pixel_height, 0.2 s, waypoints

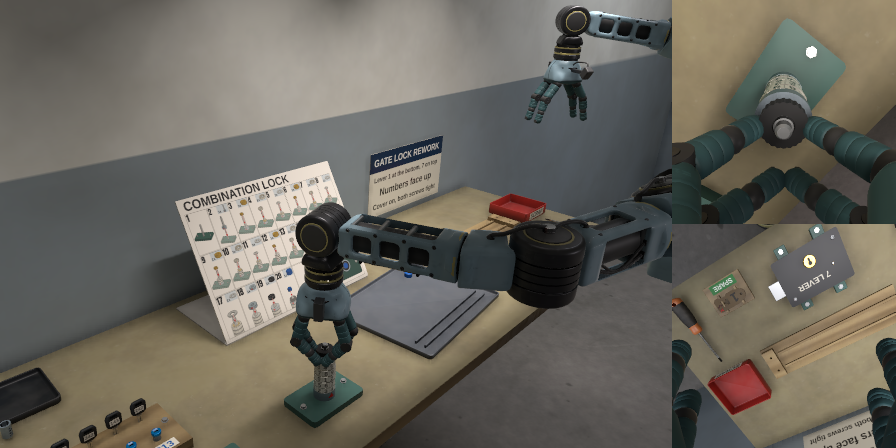R 552 281 1377, 0 100 0, -95 0 -30, 112, tips 19 -66 131, 19 66 131, -19 66 131, -19 -66 131. L -10 549 752, 0 100 0, 99 0 -16, 22, tips 18 19 130, 19 -19 131, -19 -6 127, -19 8 127. Base. Camera 660, 1 39 92, 100 -2 0

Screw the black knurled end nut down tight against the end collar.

R555114379500500500500 L323352110500499500487t500497500i500507498m500500500r500501500 B500500500
